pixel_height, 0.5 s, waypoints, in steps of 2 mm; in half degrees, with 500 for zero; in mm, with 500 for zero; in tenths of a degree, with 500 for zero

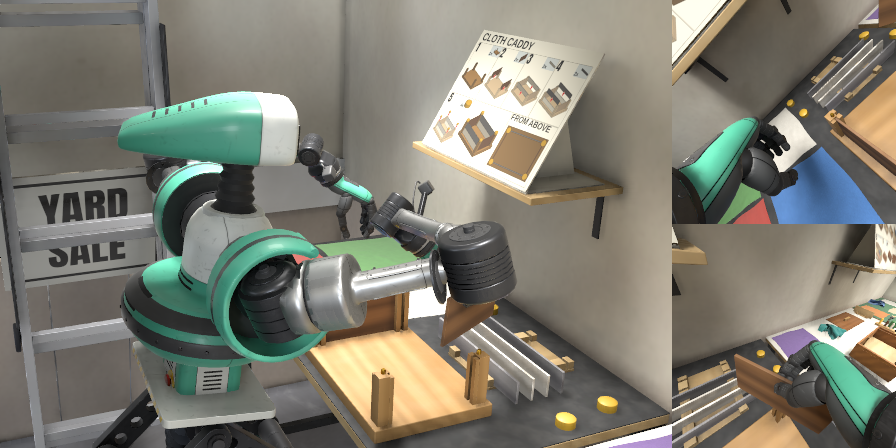R 264 609 1357, 32 87 36, 85 -10 -52, 0, tips 16 41 124, 21 56 126, 5 54 125, -12 51 122, -28 52 109. L 57 632 1717, 0 100 0, -97 0 -22, 30, tips 15 -25 125, 21 -70 126, 4 -70 125, -13 -69 121, -28 -72 109. Base. Camera 1660, 1 34 94, 100 -2 0

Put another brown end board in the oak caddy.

R436306521500562501500t500537480i498474486m500491495r501495498l500501500 L355231514500500500501t500500500i500500500m500500500r500500500l500501500 B500500500
